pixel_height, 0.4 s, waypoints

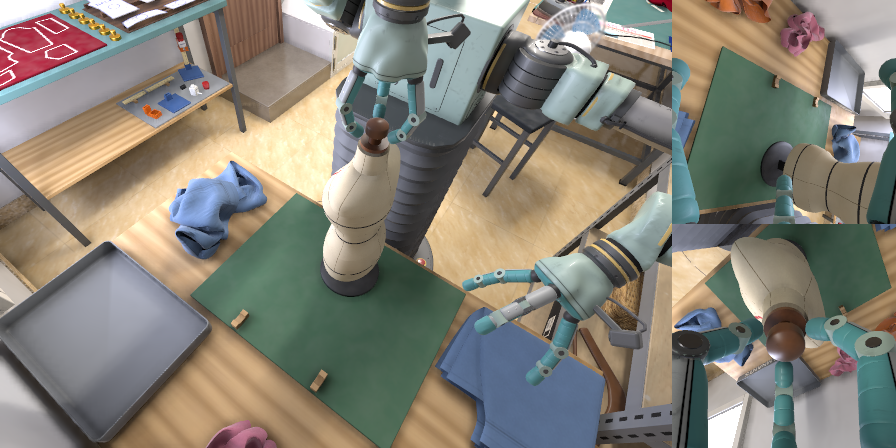R 79 307 397, 0 100 0, -17 0 -98, 42, tips 0 -29 146, 26 15 147, -25 15 146. L 255 459 153, -71 64 -31, -58 -77 -25, 142, tips 0 88 143, 76 -43 144, -76 -43 144. Base. Camera 767, 5 82 58, 100 -6 0

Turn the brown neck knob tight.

R376123460500503500488t500507500i494496500m505497500 L494327308t500500501i501499500m500500500 B500500500
